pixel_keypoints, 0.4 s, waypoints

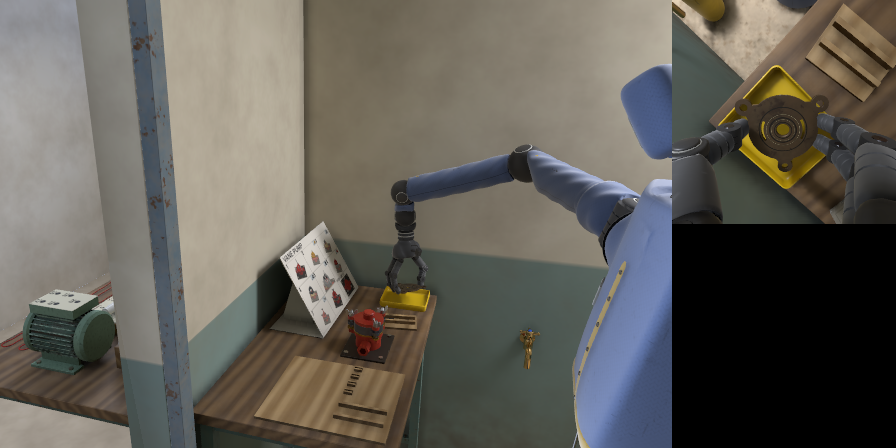R 267 229 1974, 6 98 17, -91 12 -40, 83, tips 0 -56 177, 15 50 178, -15 50 178. Base. Camera 882, 1 -95 -30

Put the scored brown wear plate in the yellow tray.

R568552506580594505559601508t500518498i500484498m500484498 B500500501
